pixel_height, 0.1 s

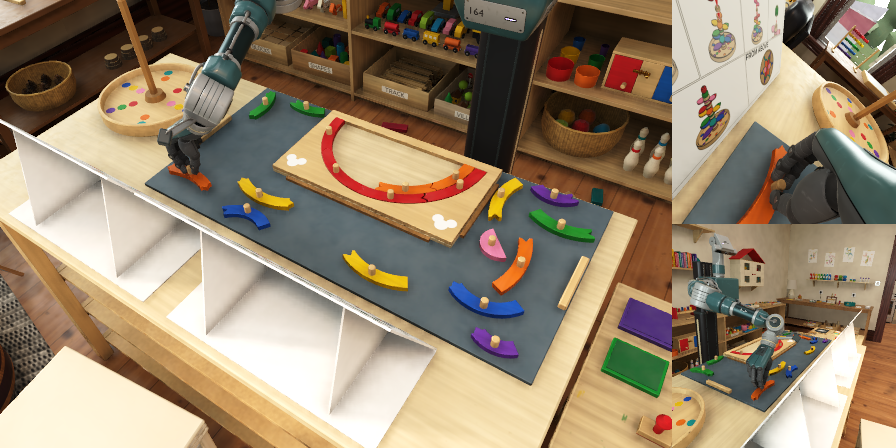R -355 741 875, 0 100 -1, -82 1 57, 6, tips 15 36 124, 23 58 126, 6 57 125, -10 40 63, -21 39 57. Base. Camera 780, -4 73 68, 100 6 0

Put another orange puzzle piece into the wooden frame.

R188163049500500500494t500502499i500499499m500499500r500500501l500500500 B500500500
